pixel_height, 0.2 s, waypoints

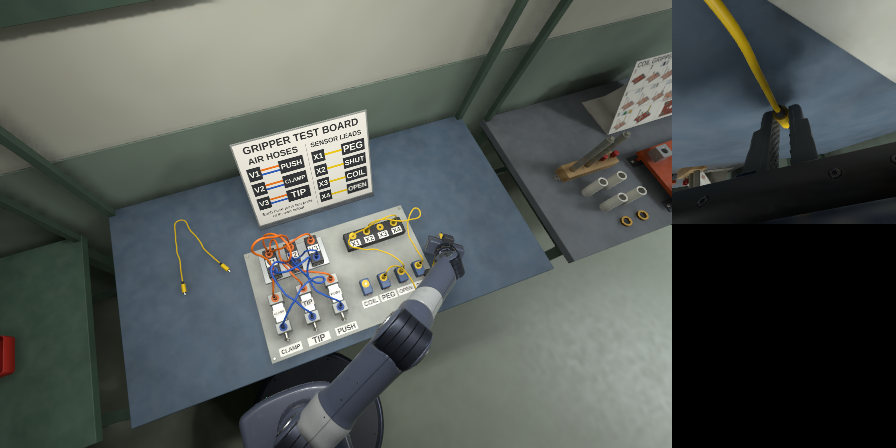R 395 1058 394, 21 74 64, -95 0 31, 12. Base. Camera 1086, 3 92 39, 100 -3 0

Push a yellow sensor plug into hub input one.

R438236097487485503488 B500500500
